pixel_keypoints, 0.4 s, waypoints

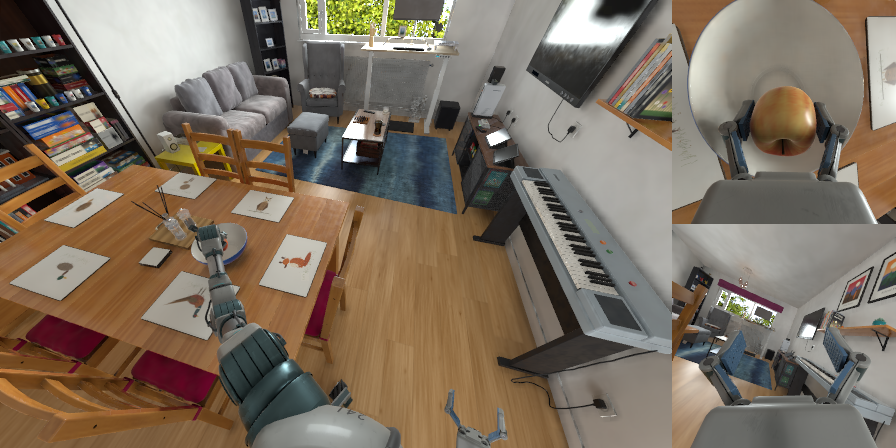R 363 461 586, 13 -98 15, 82 2 -58, 96. L -545 95 1036, -33 25 91, 46 -80 39, 72. Base. Head 45 46. Camera 927, 0 -69 -72

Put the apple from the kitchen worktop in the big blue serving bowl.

R635836502612746500664777500 L383527556391523547381542554 B500500500 E500500
